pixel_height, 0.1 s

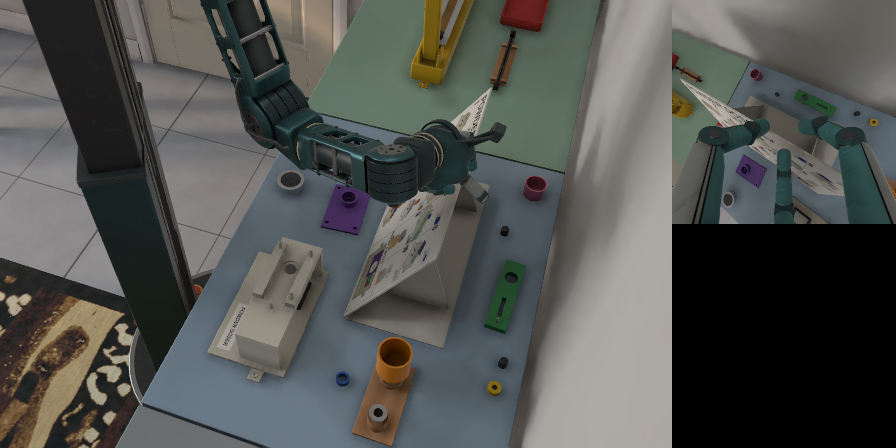R 207 849 758, 48 82 30, -30 48 -83, 39, tips 0 -28 152, 24 14 153, -24 14 153. Base. Camera 1159, 0 78 62, 100 0 0

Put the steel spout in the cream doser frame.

R462181312500500499501t500500500i500501500m500501500 B503500497
